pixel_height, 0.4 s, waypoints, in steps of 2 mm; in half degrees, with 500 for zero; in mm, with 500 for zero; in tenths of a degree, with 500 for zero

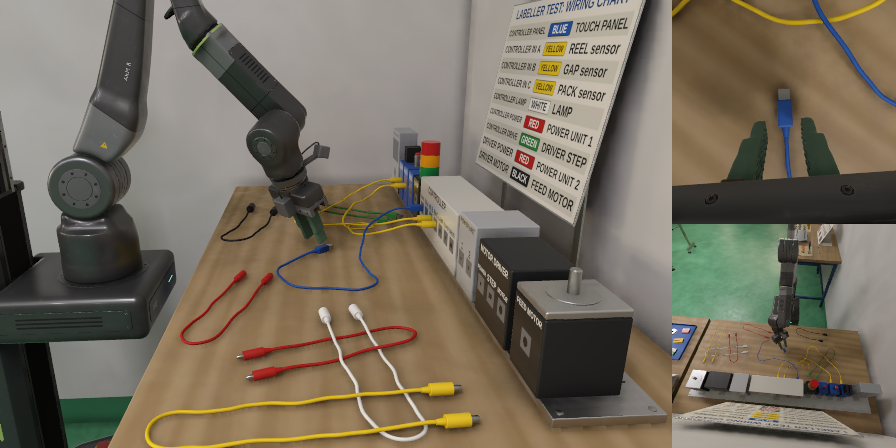R -46 349 1035, 30 91 29, 69 0 -72, 30. Base. Camera 1242, 0 30 95, 100 1 0

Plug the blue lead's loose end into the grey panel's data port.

R318245433500503500500 B500500500
